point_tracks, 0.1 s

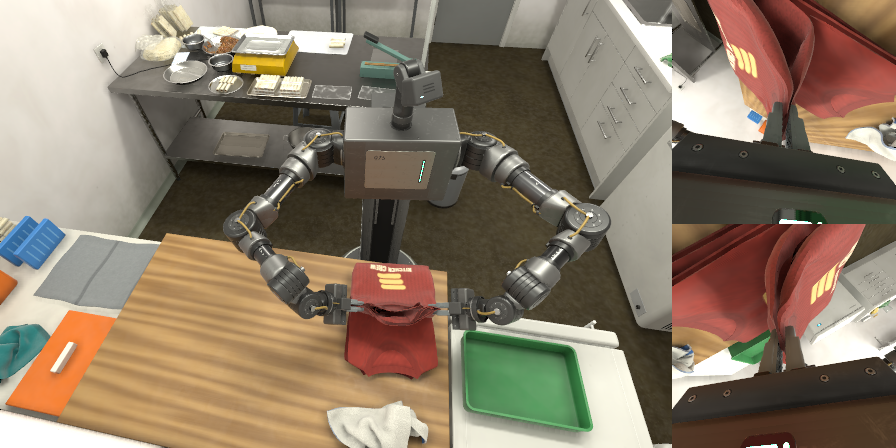R 70 248 1041, 74 21 64, 4 -96 28, 6. L 289 253 1027, -67 18 72, -5 96 -28, 7. Base. Camera 1143, -3 -61 -79
0: (328.0, 302.7, 0.965)
1: (358.0, 309.8, 1.037)
2: (358.2, 300.9, 1.044)
10: (470.5, 308.3, 0.940)
11: (432.2, 312.8, 1.023)
12: (431.9, 303.6, 1.030)
base: (0.000, 0.000, 0.000)

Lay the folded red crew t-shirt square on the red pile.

0: (327.6, 310.6, 0.966)
1: (357.6, 316.5, 1.039)
2: (357.8, 307.9, 1.046)
10: (469.9, 316.6, 0.942)
11: (431.7, 319.5, 1.027)
12: (431.5, 310.7, 1.033)
